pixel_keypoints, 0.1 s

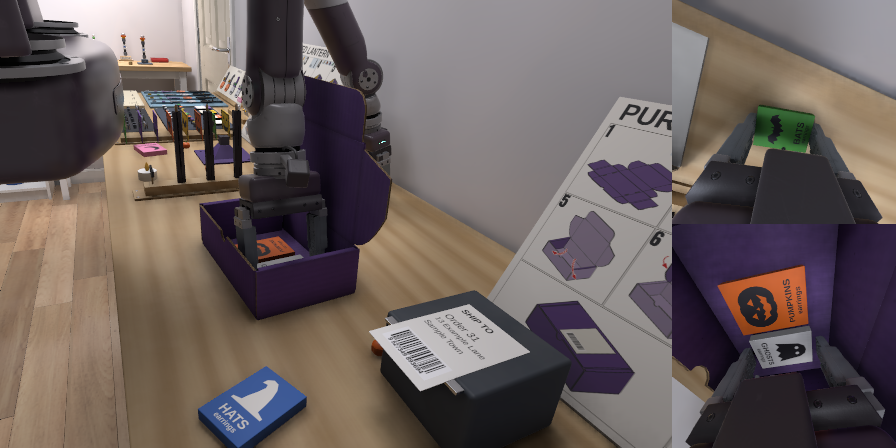R -68 55 603, 4 97 23, 86 -15 50, 87. L 67 -78 934, 9 85 51, 61 36 -71, 75. Base. Camera 318, 6 -91 -40

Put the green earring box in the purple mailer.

R443412491 L528356499546450501517430497 B500500500
